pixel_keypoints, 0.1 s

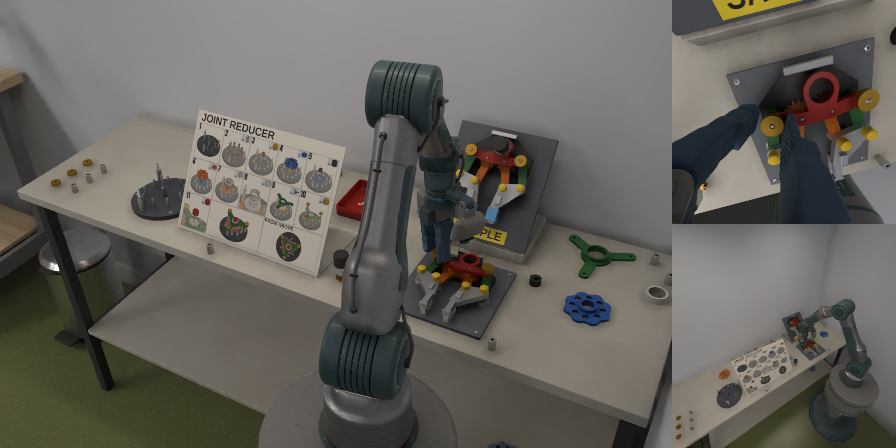R 235 69 1588, 10 85 51, 49 41 -77, 32. Base. Camera 1911, -5 -81 -59

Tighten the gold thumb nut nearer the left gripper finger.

R603474501595538499616546507 B500500500
